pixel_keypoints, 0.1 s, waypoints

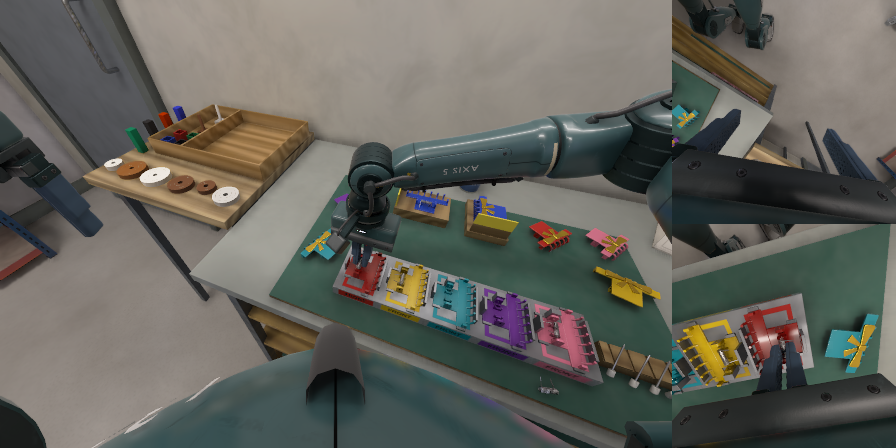R 50 69 503, 0 69 72, -93 -27 26, 7. L -343 0 286, 0 70 72, -100 0 0, 110. Base. Head 0 46. Camera 1310, 0 -70 -72

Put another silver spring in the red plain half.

R529491513528556513519551509 B500500500 E505501
